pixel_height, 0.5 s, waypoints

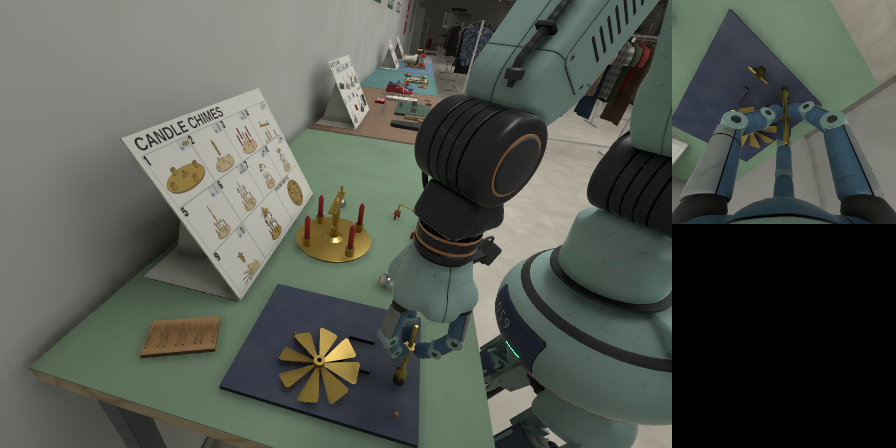R 121 331 248, 0 100 0, 1 0 -100, 8, tips 0 -10 146, 11 6 146, -12 7 146. Base. Camera 423, 4 55 84, 100 -8 0

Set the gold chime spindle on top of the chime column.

R409299143500494500492t500510495i487493492m514493492 B500500500
